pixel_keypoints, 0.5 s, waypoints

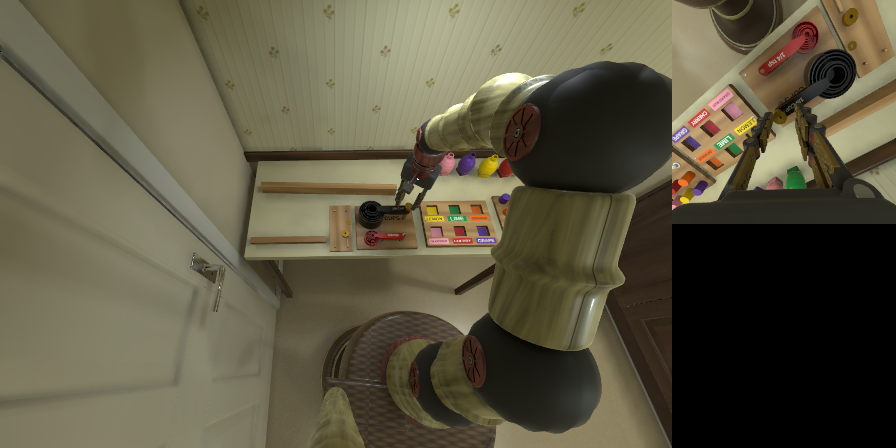R 230 -72 872, 0 46 89, -84 -48 26, 36. Camera 867, 0 -46 -89

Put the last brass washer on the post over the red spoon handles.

R529428494541475486511451503
